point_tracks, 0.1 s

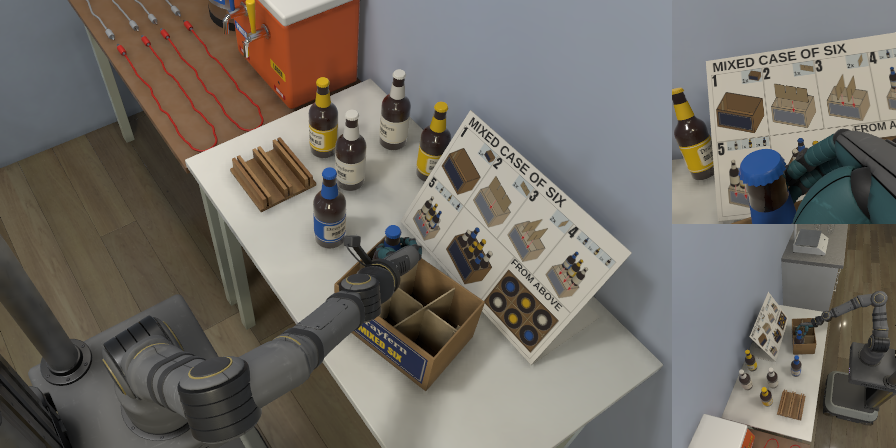R 107 39 1256, -18 -26 95, 98 -17 13, 26, tips 11 19 104, 17 57 105, 3 59 105. Base. Camera 1204, 0 -61 -80
0: (410.3, 264.2, 1.142)
1: (380.1, 246.1, 1.253)
2: (404.0, 241.6, 1.259)
3: (0.011, 0.019, 0.104)
4: (0.017, 0.057, 0.105)
5: (0.003, 0.059, 0.105)
base: (0.000, 0.000, 0.000)

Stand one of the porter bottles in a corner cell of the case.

0: (410.1, 264.9, 1.143)
1: (383.3, 246.2, 1.255)
2: (400.6, 243.0, 1.259)
3: (0.011, 0.018, 0.104)
4: (0.017, 0.058, 0.105)
5: (0.003, 0.060, 0.105)
